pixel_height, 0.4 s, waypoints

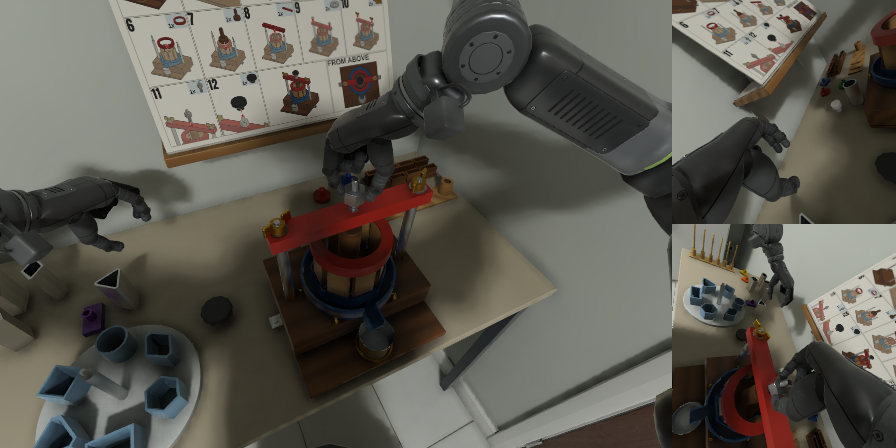R 30 295 331, 1 100 0, -95 1 30, 14, tips 14 26 124, 15 67 125, 7 44 68, -9 40 60, -21 39 55. L -332 398 345, 10 97 24, -36 26 -90, 44, tips 15 -17 125, 23 -77 126, 6 -76 125, -10 -41 66, -21 -39 60. Base. Head -13 43. Camera 579, 1 74 67, 100 -2 0

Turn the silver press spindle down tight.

R352190283500597500486t502507499i501492498m500500497r499501497l500501498 L127228181500500500499t500500500i500500500m500500500r500500500l500500500 B500500500
